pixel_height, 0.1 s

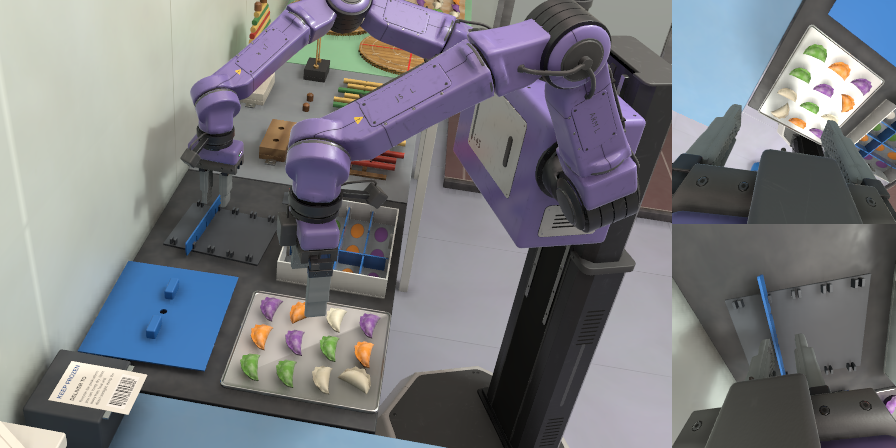R -160 857 1282, 1 100 0, 97 -1 -23, 26. L 22 699 845, 0 100 0, -22 0 98, 94. Base. Camera 926, 5 57 82, 100 -9 0

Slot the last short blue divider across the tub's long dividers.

R209199056500501501500 L307282227 B500500500
